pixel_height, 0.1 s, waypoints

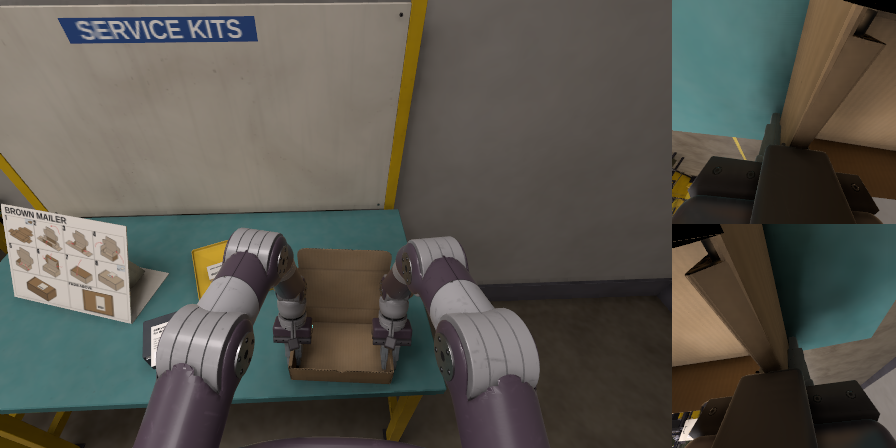R 139 861 364, -2 91 -41, 100 1 -3, 15. L -111 869 379, -2 94 -35, 100 0 -4, 13. Base. Camera 892, 0 70 72, 100 0 0

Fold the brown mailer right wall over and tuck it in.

R387364014498500500497 L294358021497499500494 B500500500
